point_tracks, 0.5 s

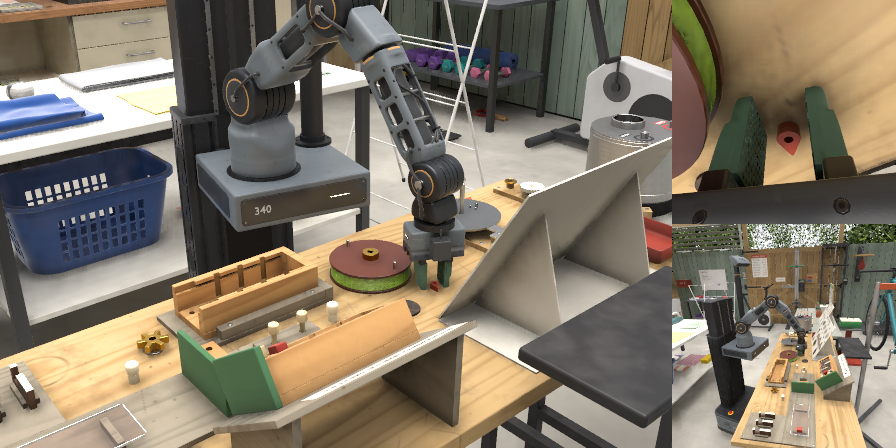R 170 96 1304, 2 91 41, 98 -10 17, 30. Base. Camera 630, -2 -91 -41
0: (433.5, 214.8, 1.255)
1: (417.5, 278.6, 1.300)
2: (444.5, 275.5, 1.308)
base: (0.000, 0.000, 0.000)

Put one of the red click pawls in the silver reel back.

0: (433.4, 215.9, 1.256)
1: (425.6, 278.7, 1.303)
2: (436.4, 277.5, 1.306)
